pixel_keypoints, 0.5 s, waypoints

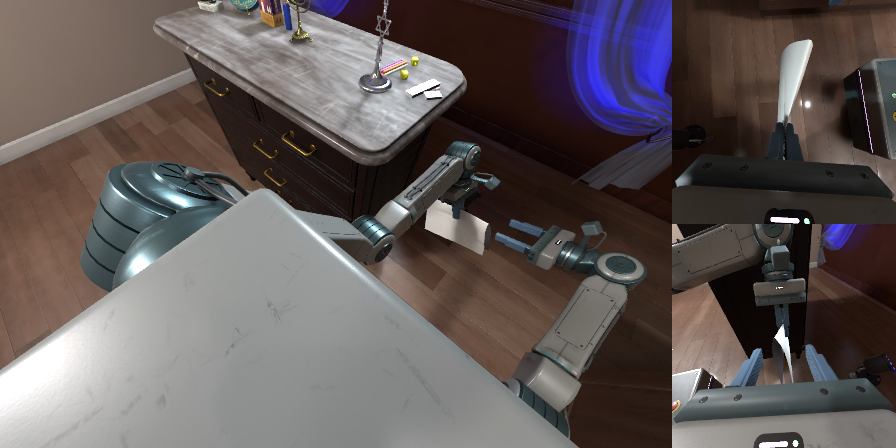R 482 19 642, -55 -41 73, 80 -52 31, 61. L 402 -32 758, 26 75 61, -80 52 -30, 2. Camera 1196, 0 -51 -86

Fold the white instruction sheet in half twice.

R743526415 L631420430625472440628469436
